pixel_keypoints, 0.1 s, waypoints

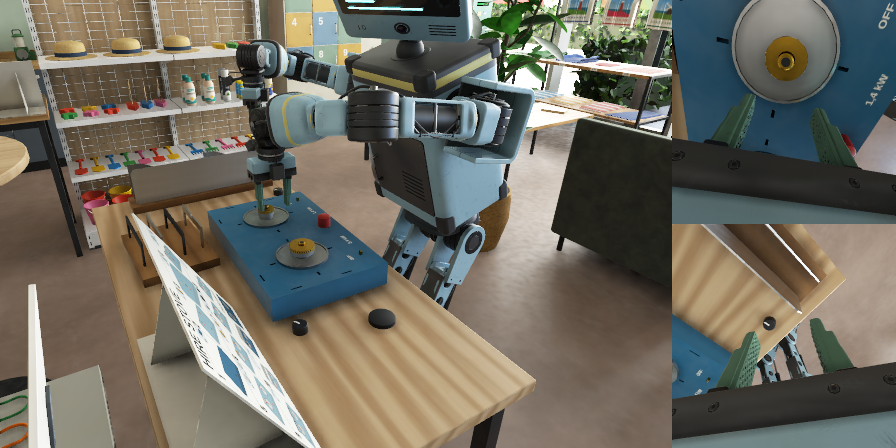R -255 -316 1478, -1 89 45, 6 -45 89, 54. L -156 -53 1171, 0 89 45, 88 -22 43, 60. Base. Camera 614, 0 -89 -46

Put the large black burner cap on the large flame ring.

R417294499417356499422347499 L448409467464474468435483467 B500500500
